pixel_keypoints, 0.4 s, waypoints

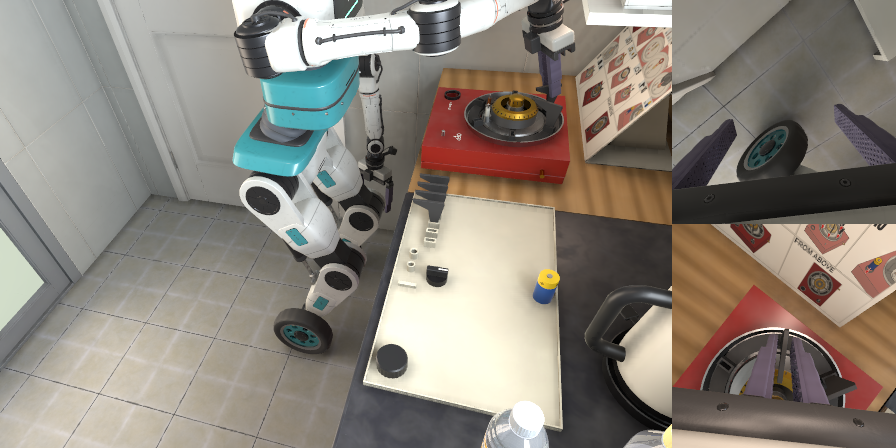R 505 -318 1117, 38 61 69, 23 66 -71, 17. L 147 -88 1838, 4 75 66, 70 45 -56, 128. Base. Camera 1512, -8 -72 -69

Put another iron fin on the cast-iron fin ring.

R711205468711270471719281470 L537427500 B500500500
